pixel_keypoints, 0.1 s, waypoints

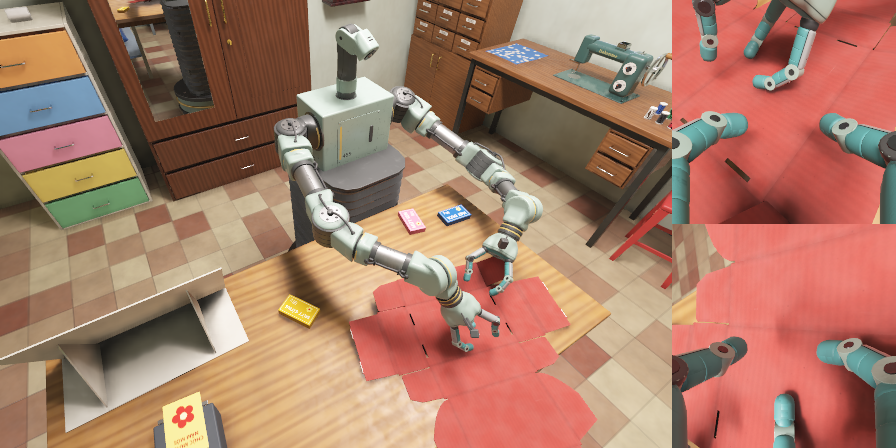R 362 280 910, 58 69 43, -75 26 61, 59, tips 0 -42 147, 32 20 146, -28 17 144. L 399 166 984, -50 87 0, -86 -49 -10, 70, tips 0 41 146, 36 -21 146, -42 -21 147. Base. Camera 876, 1 -70 -71

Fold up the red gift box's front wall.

R617622518659660508615665530t500500500i503500500m463540495 L673523525642569525662587521t500500500i500500500m542503487 B500500500
